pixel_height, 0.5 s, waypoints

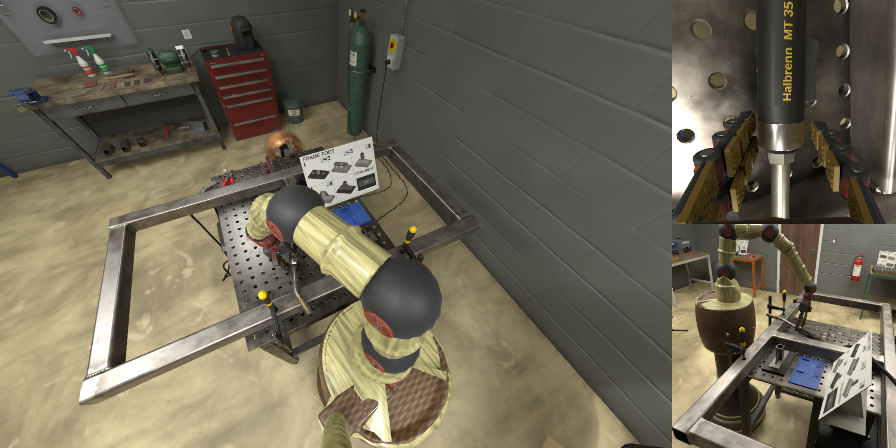R -185 910 443, 31 95 0, 91 -30 29, 54. Base. Camera 977, 0 81 59, 100 0 0

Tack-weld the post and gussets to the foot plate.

R287255076520489451500 B500500500
